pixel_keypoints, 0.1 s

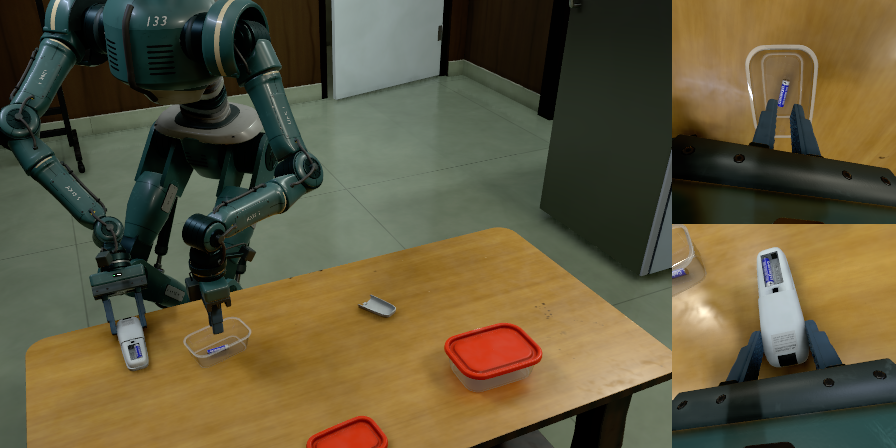R -437 214 1391, 28 93 -22, -92 20 -33, 49. L -237 197 1303, 1 87 50, 41 45 -79, 17. Base. Camera 1385, -2 -87 -50

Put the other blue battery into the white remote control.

R281569500308644499279655501 L376579506385661506381645506
